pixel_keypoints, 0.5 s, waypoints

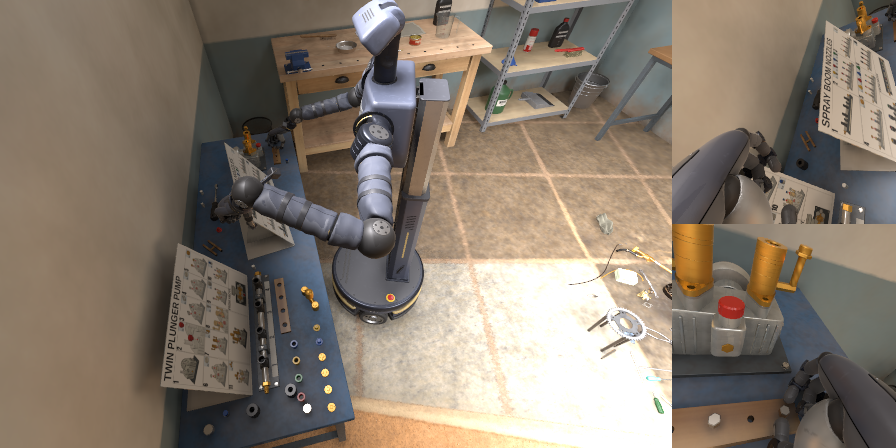R -323 -399 1704, -14 81 57, -94 -29 19, 8, tips 18 31 106, 18 64 107, 7 43 74, -10 40 66, -21 39 60. L -269 -6 931, 3 63 77, 80 44 -40, 23, tips 17 -21 106, 16 -73 108, 6 -44 74, -10 -40 66, -21 -39 60. Base. Camera 1860, -4 -63 -77

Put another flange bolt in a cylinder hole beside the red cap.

R439354500440388501437387499t500505500i501491501m500500500r500500500l500500500 L395452500413502498401490502t500500500i500500500m500500500r500500500l500500500 B500500500
